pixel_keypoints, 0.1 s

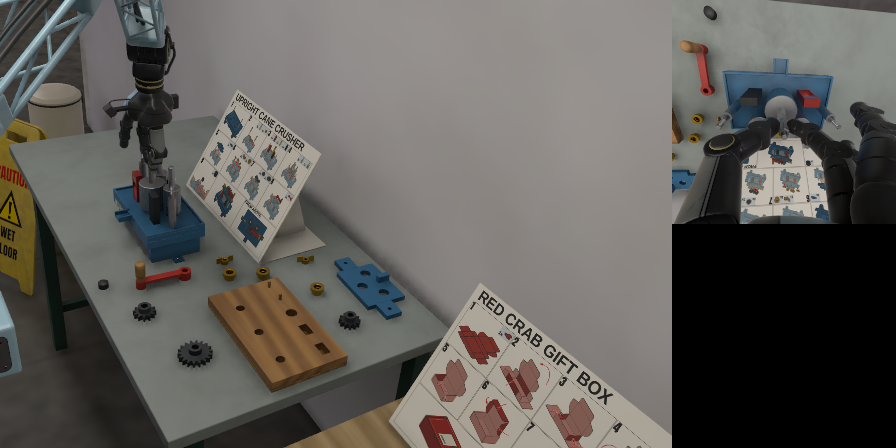R -428 -153 1641, -14 81 57, -53 -54 65, 7, tips 0 -17 175, 30 95 176, 0 13 178, -30 95 176. Base. Camera 973, 10 -85 -52

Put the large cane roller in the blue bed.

R314330499318404498313394500t500499500i500500500m500501500r500500500 B500500500
